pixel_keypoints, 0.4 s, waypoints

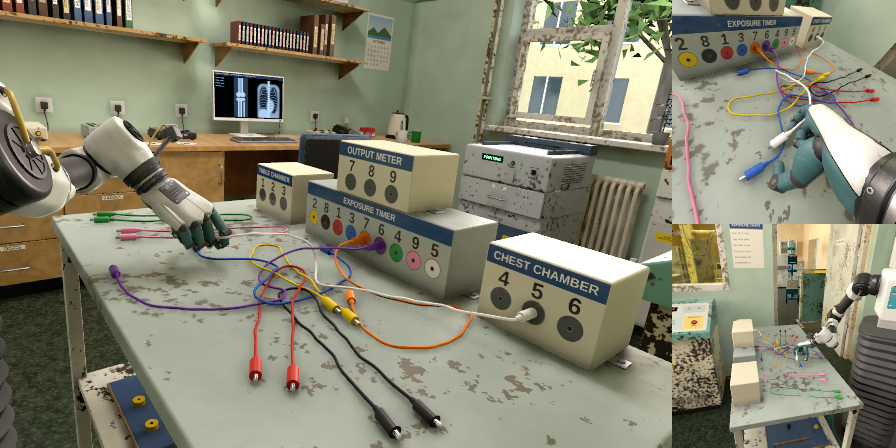R -236 39 831, 9 80 59, 90 19 -39, 33, tips 15 14 109, 16 80 109, 6 43 74, -10 41 66, -21 39 60. Base. Camera 1109, 8 -96 -27

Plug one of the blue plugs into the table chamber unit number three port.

R343447439357533442376545429t500499499i499499499m499500500r500500500l500500500 B500500500
